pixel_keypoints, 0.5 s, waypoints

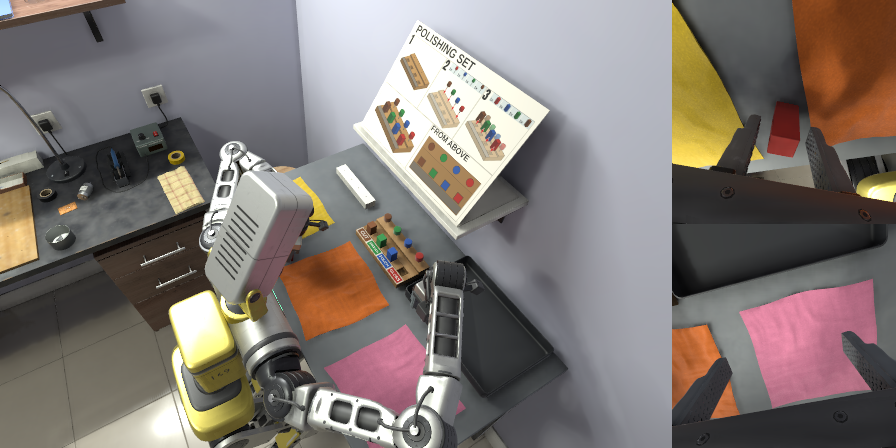R 222 236 980, 1 63 78, 48 68 -55, 110. L -148 86 1297, -24 61 76, -2 78 -63, 46. Base. Camera 1881, -1 -63 -78

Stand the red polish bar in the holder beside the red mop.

R602610500 L458505500451551502453529497 B500500500
